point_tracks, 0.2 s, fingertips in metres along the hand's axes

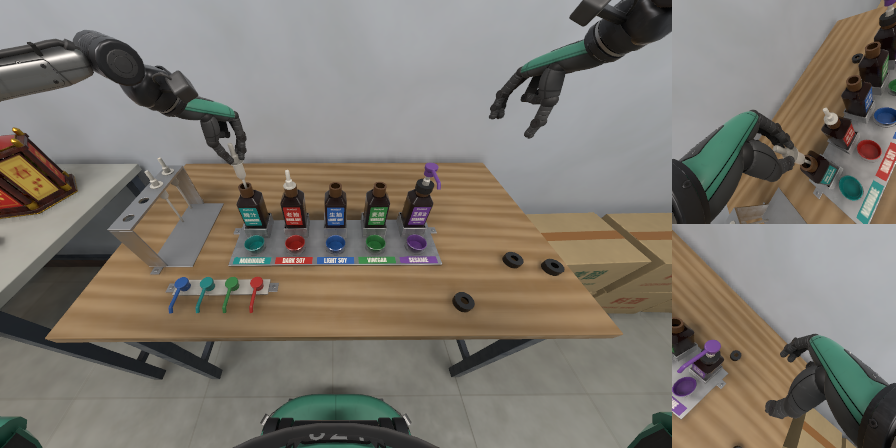R 353 -205 444, -1 68 73, -21 -72 67, 72, tips 15 3 124, 24 90 126, 6 90 126, -10 40 66, -21 39 59. L -224 -151 492, 3 66 75, -49 66 -56, 9, tips 15 -34 124, 24 -57 126, 7 -59 125, -10 -42 58, -21 -41 52. Base. Head 0 41. Camera 518, 0 -68 -73
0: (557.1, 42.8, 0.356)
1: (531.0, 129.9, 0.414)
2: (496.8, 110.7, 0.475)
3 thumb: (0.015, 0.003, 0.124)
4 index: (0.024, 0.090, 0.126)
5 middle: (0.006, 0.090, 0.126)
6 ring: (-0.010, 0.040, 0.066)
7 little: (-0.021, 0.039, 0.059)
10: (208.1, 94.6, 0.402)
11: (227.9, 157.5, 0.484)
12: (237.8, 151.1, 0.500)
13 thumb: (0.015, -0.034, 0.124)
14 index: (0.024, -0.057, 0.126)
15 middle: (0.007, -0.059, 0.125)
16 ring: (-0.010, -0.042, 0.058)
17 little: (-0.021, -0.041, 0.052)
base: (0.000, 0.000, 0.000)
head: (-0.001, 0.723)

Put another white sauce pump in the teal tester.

0: (557.0, 43.4, 0.357)
1: (531.1, 130.3, 0.414)
2: (496.8, 111.1, 0.475)
3 thumb: (0.015, 0.004, 0.124)
4 index: (0.024, 0.091, 0.126)
5 middle: (0.006, 0.091, 0.126)
10: (214.7, 113.0, 0.424)
11: (234.2, 169.1, 0.509)
12: (240.6, 164.5, 0.520)
13 thumb: (0.015, -0.040, 0.123)
14 index: (0.023, -0.053, 0.125)
15 middle: (0.006, -0.056, 0.124)
